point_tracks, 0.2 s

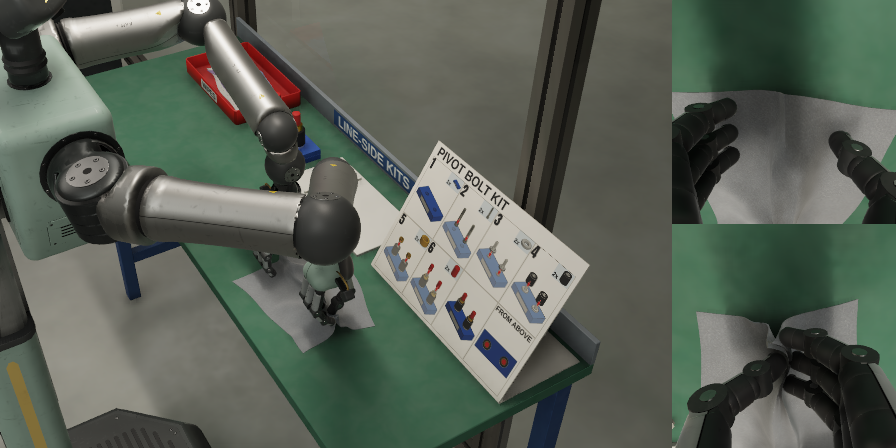R -14 164 1638, -2 77 64, -89 28 -36, 0, tips 0 -7 143, 23 6 144, 0 11 146, -23 5 144. L -99 67 1770, -1 77 64, 88 -30 37, 76, tips 0 47 145, 23 -46 147, 0 -46 147, -23 -46 146. Base. Camera 1224, 0 -77 -64
0: (328.4, 262.9, 1.561)
1: (332.3, 307.6, 1.642)
2: (322.9, 311.0, 1.635)
3: (0.000, -0.007, 0.143)
4: (0.023, 0.006, 0.144)
5: (0.000, 0.011, 0.146)
6: (-0.023, 0.005, 0.144)
10: (285.5, 210.2, 1.692)
11: (307.8, 248.2, 1.787)
12: (265.8, 262.8, 1.752)
13: (0.000, 0.047, 0.145)
14: (0.023, -0.046, 0.147)
15: (0.000, -0.046, 0.147)
16: (-0.023, -0.046, 0.146)
base: (0.000, 0.000, 0.000)

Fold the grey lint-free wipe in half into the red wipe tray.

0: (328.6, 262.4, 1.560)
1: (332.4, 307.2, 1.641)
2: (323.0, 310.6, 1.633)
3: (0.000, 0.000, 0.139)
4: (0.023, 0.005, 0.143)
5: (0.000, 0.004, 0.144)
6: (-0.023, 0.004, 0.144)
10: (285.7, 210.3, 1.693)
11: (307.9, 248.3, 1.788)
12: (265.9, 262.9, 1.752)
13: (0.000, 0.048, 0.145)
14: (0.023, -0.046, 0.146)
